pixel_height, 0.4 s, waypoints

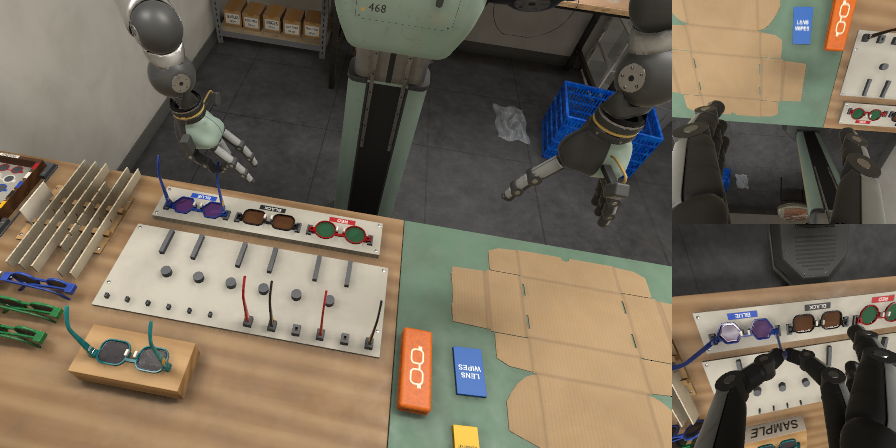R -207 652 646, 16 98 6, 97 -15 -18, 0, tips 0 -8 144, 23 77 145, 0 7 146, -23 81 144. L 399 488 448, 0 100 0, -99 0 16, 126, tips 0 76 145, 23 -74 147, 0 -74 147, -23 -74 147. Base. Camera 815, 6 79 61, 100 -8 0

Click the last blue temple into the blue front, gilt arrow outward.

R216169153500501500501t500525485i500500500m500462472r500500500 L556200327 B500500500
